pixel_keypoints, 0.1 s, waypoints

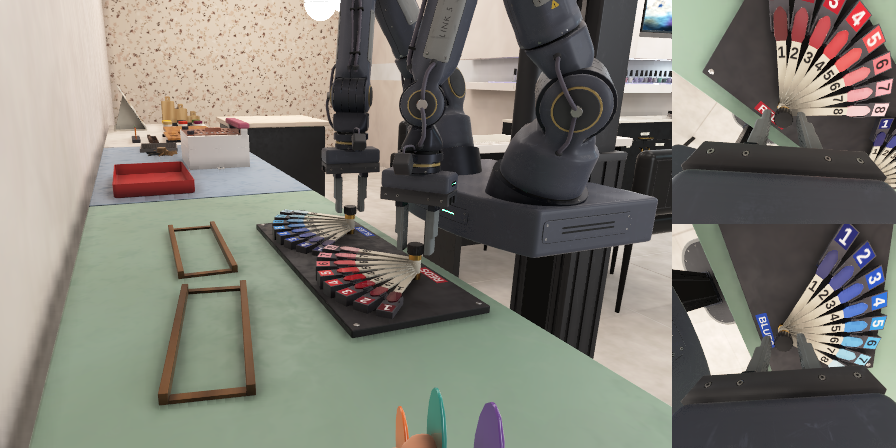R 29 -38 1081, -1 96 27, -97 6 -23, 36. L 129 33 841, -1 96 27, -86 -14 48, 36. Base. Camera 330, 1 -96 -27

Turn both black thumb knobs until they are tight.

R514386500523469511503475490 L582420499560529486595530514 B500501500
